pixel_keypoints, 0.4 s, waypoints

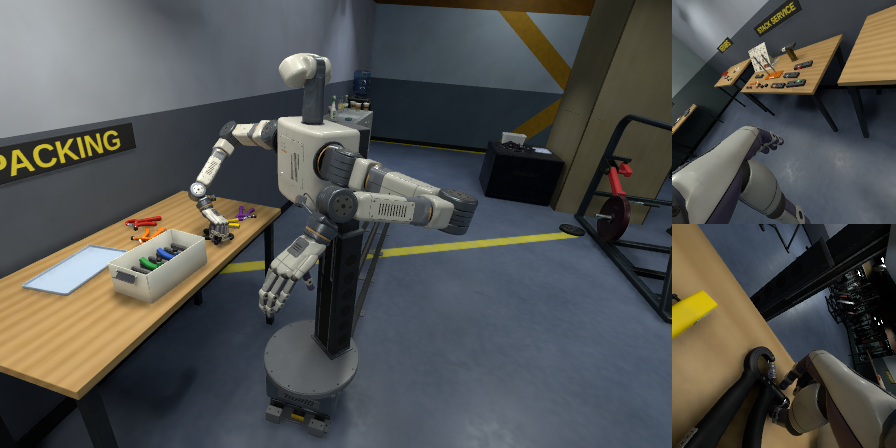R -512 70 1484, -14 98 14, 98 16 -15, 14, tips 15 27 125, 15 67 126, 6 44 74, -10 40 66, -21 39 60. L -101 152 732, -7 90 43, 76 -23 61, 96, tips 15 12 123, 21 -106 124, 4 -106 125, -13 -107 122, -28 -104 102. Base. Camera 767, 7 -90 -44

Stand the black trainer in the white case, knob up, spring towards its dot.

R384483501379523500384524501t500506500i500493500m500500500r500499500l501500499 L452532500 B500500500
